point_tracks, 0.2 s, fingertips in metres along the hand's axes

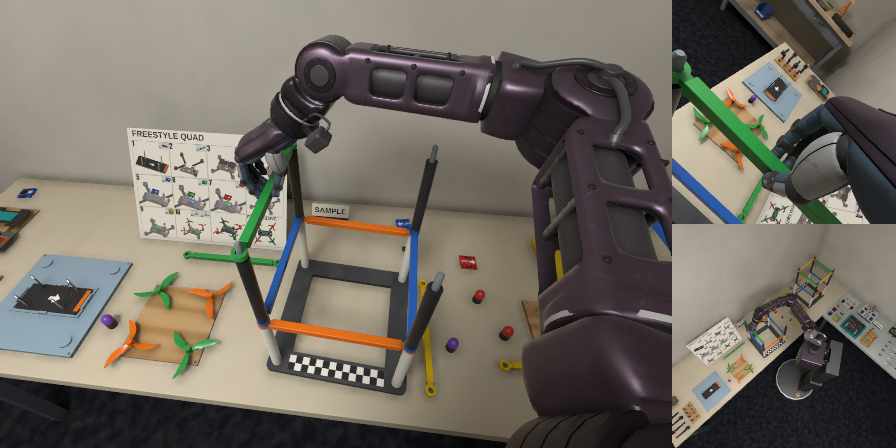R -107 -51 503, 0 69 73, -100 -3 2, 9, tips 13 26 105, 18 49 105, 3 47 105, -10 46 102, -23 48 92. Base. Head -23 47. Camera 1480, 0 -68 -73
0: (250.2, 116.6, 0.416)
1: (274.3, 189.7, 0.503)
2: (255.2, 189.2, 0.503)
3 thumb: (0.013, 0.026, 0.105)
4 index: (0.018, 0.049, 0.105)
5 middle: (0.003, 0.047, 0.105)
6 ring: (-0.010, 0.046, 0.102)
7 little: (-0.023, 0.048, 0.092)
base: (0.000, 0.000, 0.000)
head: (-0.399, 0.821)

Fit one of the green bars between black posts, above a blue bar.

0: (251.5, 120.5, 0.420)
1: (272.2, 192.3, 0.507)
2: (259.2, 192.0, 0.507)
3 thumb: (0.011, 0.041, 0.100)
4 index: (0.017, 0.044, 0.103)
5 middle: (0.003, 0.041, 0.102)
6 ring: (-0.010, 0.043, 0.101)
head: (-0.399, 0.823)
